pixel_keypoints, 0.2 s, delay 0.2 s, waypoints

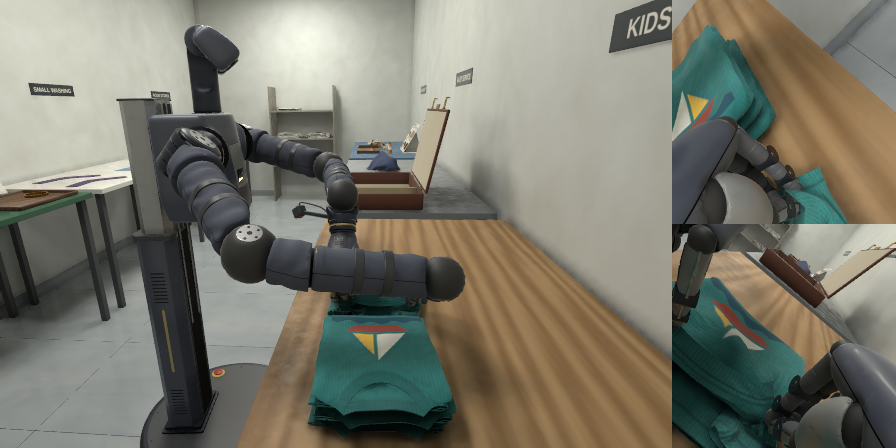R 163 165 823, 3 75 66, 2 -66 75, 0, tips 14 44 123, 21 50 125, 4 53 126, -13 48 122, -28 49 109. L 7 156 847, 12 91 40, 15 -41 90, 0, tips 14 -42 124, 22 -55 126, 1 -51 126, -13 -47 121, -28 -49 109. Base. Camera 443, -2 -96 -29

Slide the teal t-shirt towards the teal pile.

R580556500575620497574609497t501492499i500508499m500509498r500515501l499514501 L497531502503601497502607497t502506499i499494499m502490500r499484501l499486501 B500500500
